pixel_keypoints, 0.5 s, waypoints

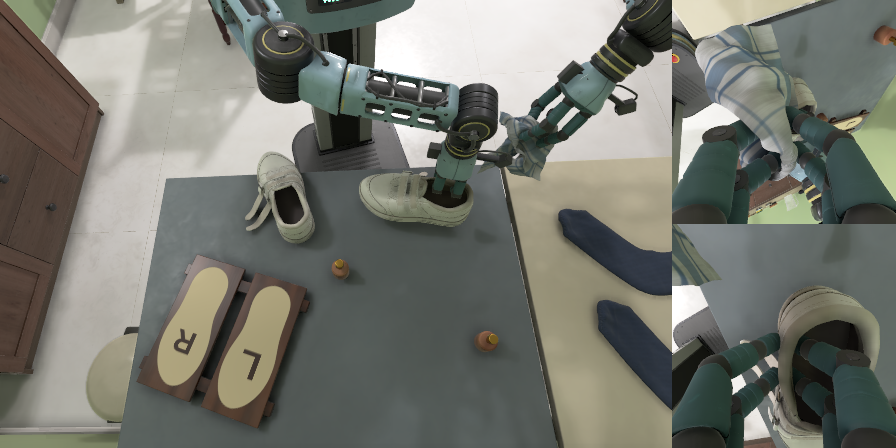R 226 -84 791, 6 39 92, -23 90 -36, 1, tips 18 -9 129, 19 8 130, -19 6 130, -19 -8 130. L 357 -160 689, -45 58 68, -16 69 -70, 0, tips 20 3 132, 19 -11 133, -19 0 128, -19 12 134. Base. Camera 795, -6 -39 -92

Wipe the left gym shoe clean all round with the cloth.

R626426469614470470607474477t500520489i500466475m500463469r500533478 L757282499697370500695361500t499485492i500525487m500513493r500472485 B500500500
